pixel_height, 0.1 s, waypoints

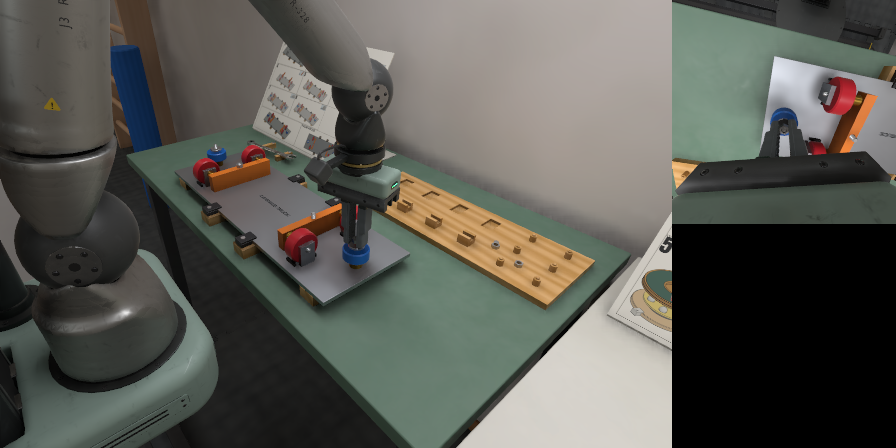R 34 364 521, 0 100 0, -83 0 56, 12. Base. Camera 423, 1 55 84, 100 -1 0

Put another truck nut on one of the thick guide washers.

R355236059500499500510 B500499500
